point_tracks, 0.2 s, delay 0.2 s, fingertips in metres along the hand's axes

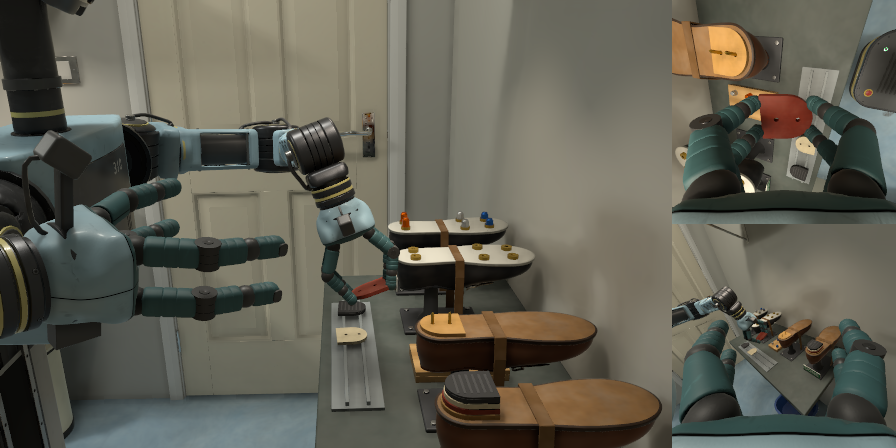R -97 11 458, 68 -18 71, 72 35 -60, 112, tips 19 -66 131, 19 66 131, -19 66 131, -19 -66 131. L 49 92 877, 35 92 17, -93 36 2, 44, tips 19 30 130, 19 -31 131, -19 -31 131, -19 31 131. Base. Camera 541, -3 -95 -31
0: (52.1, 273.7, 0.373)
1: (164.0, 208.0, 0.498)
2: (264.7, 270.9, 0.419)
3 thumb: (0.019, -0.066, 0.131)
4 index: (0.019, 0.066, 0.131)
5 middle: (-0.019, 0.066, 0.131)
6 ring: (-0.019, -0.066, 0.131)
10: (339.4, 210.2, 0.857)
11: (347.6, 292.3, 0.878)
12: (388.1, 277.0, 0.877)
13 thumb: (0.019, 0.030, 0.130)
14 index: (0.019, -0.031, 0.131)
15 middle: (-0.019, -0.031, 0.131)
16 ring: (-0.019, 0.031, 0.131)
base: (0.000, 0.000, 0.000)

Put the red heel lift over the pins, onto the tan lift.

0: (51.8, 273.8, 0.373)
1: (163.7, 208.1, 0.498)
2: (264.4, 270.7, 0.418)
10: (424.7, 211.6, 0.788)
11: (413.7, 296.3, 0.821)
12: (449.5, 292.2, 0.820)
13 thumb: (0.019, 0.015, 0.127)
14 index: (0.019, -0.008, 0.124)
15 middle: (-0.019, -0.008, 0.124)
16 ring: (-0.019, 0.008, 0.124)
